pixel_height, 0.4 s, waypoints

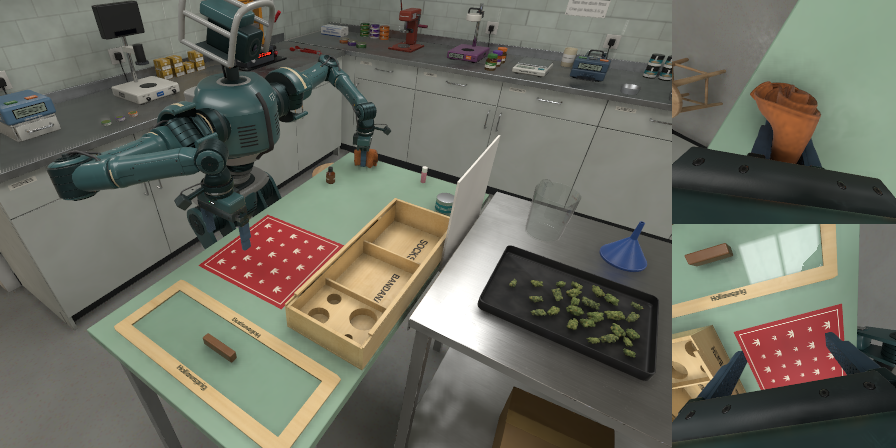R -258 590 756, 0 100 0, -83 0 56, 110. L 114 748 1442, 0 100 1, -18 1 -98, 25. Base. Camera 763, 0 59 81, 100 0 0

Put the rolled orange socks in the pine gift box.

R227234173 L362161012499500501486 B500500500
